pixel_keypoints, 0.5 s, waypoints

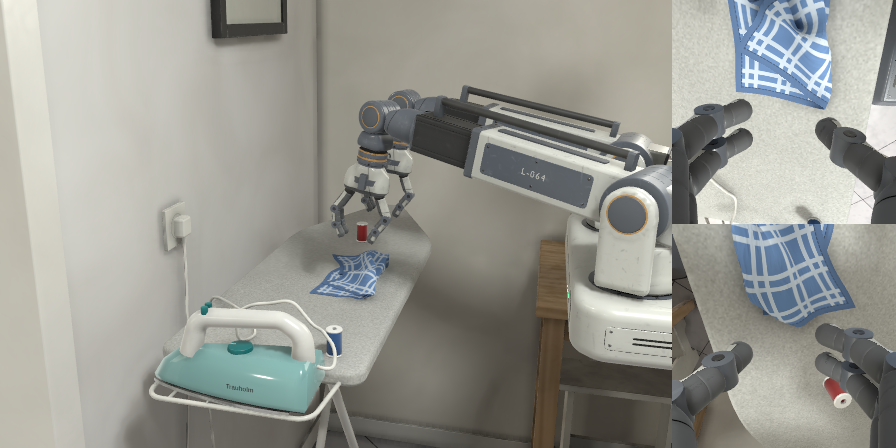R 112 -39 1708, -17 93 33, -92 -27 28, 44, tips 0 -31 145, 12 30 147, -12 30 147. L 44 17 1509, -17 93 32, 93 27 -27, 44, tips 0 31 145, 12 -30 147, -12 -30 147. Camera 1451, 0 -96 -28

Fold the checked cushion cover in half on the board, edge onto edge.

R559407505562486505531475494t500493500i500507500m500507500 L524433509i500500500m500500500
